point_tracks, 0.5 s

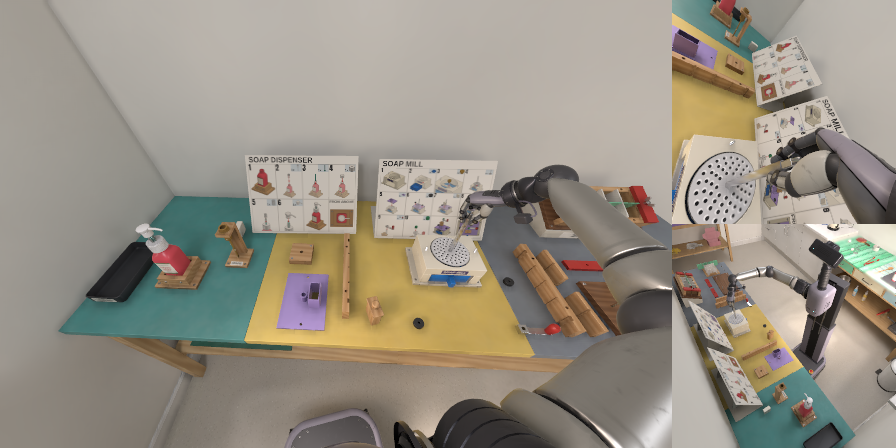R 374 -10 632, 0 70 72, -67 -53 51, 2, tips 13 32 105, 20 50 106, 6 44 105, -9 36 47. Base. Head -12 46. Camera 682, 0 -70 -72
0: (488.9, 184.8, 0.546)
1: (471.7, 221.7, 0.626)
2: (463.9, 217.5, 0.638)
3: (0.013, 0.032, 0.105)
4: (0.020, 0.050, 0.106)
5: (0.006, 0.044, 0.105)
6: (-0.009, 0.036, 0.047)
base: (0.000, 0.000, 0.000)
head: (-0.202, 0.800)

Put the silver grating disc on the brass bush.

0: (487.9, 188.0, 0.551)
1: (470.5, 224.1, 0.632)
2: (463.7, 220.3, 0.643)
3: (0.014, 0.042, 0.101)
4: (0.018, 0.041, 0.102)
5: (0.006, 0.043, 0.105)
